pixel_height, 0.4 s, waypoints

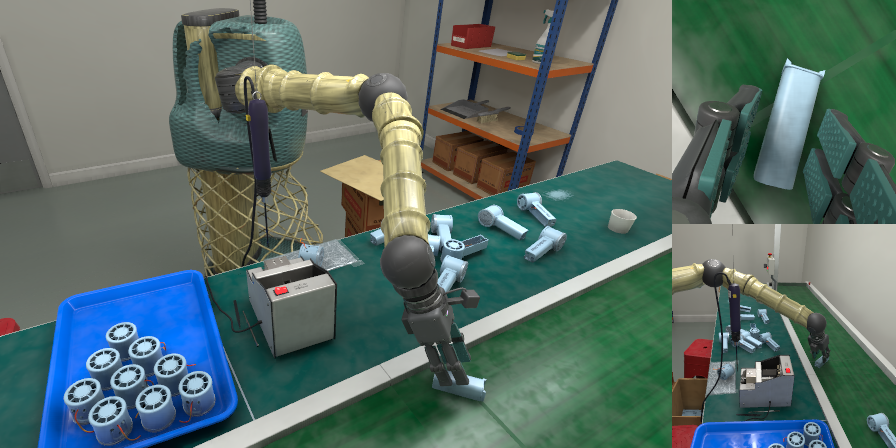R 227 623 541, 44 89 -14, -31 0 -95, 42. Camera 672, 1 52 85, 100 -2 0

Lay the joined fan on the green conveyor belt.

R456373029500500500500
